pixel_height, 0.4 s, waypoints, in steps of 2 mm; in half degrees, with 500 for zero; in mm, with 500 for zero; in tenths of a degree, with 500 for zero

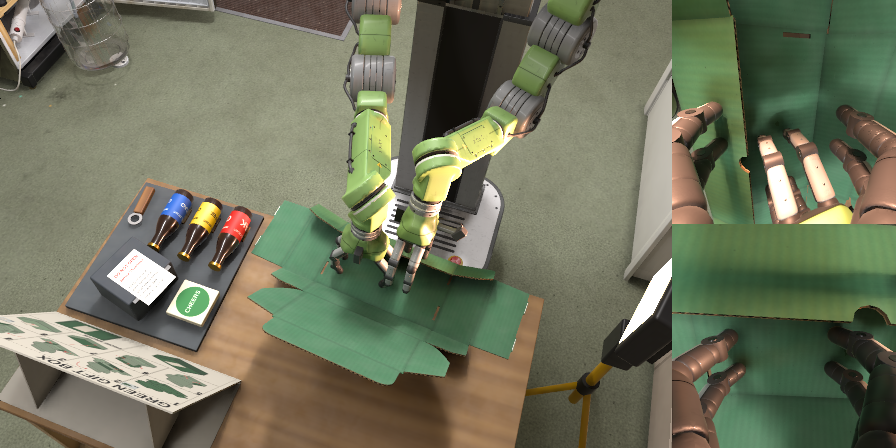R 52 1132 651, 0 100 -1, 94 0 -35, 80, tips 18 -49 147, 18 47 146, -18 47 146, -18 -47 147. L 138 1084 625, -15 93 -33, -40 -36 -84, 101, tips 18 54 147, 18 -63 145, -18 -63 145, -18 54 147. Base. Camera 1910, 0 83 56, 100 1 0

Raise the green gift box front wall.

R362270382502500500499t500499500i500500501m500500500r500493501 L409257419495500502501t500507500i500503503m500503503r500508500 B500500500
